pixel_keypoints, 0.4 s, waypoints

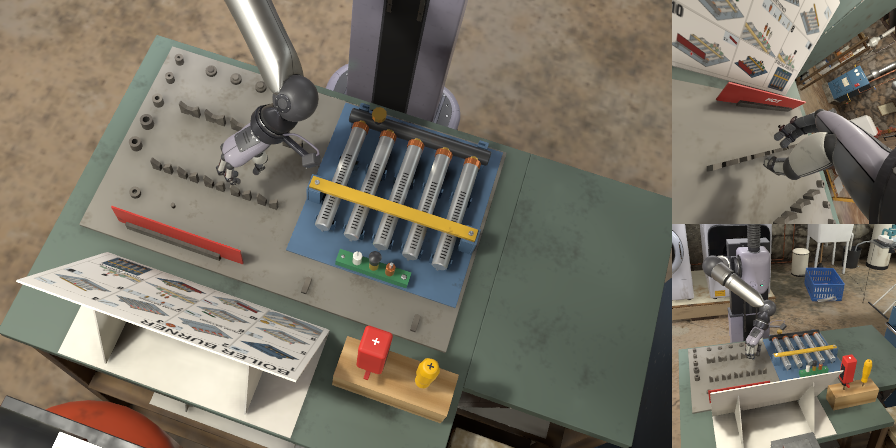R -153 -86 1360, -3 37 93, -94 30 -15, 23, tips 13 21 105, 20 57 105, 5 57 106, -9 34 55. Base. Camera 1344, 3 -39 -92

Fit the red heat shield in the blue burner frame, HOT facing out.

R331436484351465489335499481t500500500i500500500m500500500r500500500 B499500500
